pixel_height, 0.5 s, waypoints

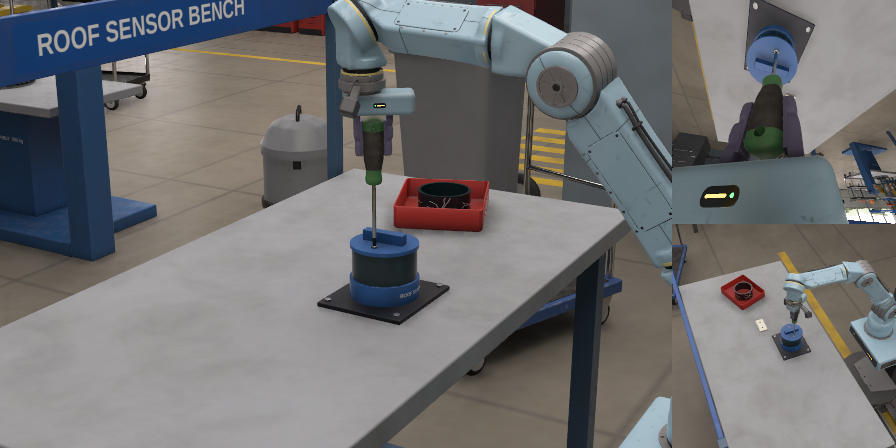R 36 423 1646, 1 100 3, -100 1 0, 31. Camera 681, 0 31 95, 100 1 0

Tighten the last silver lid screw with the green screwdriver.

R361149254498522502469
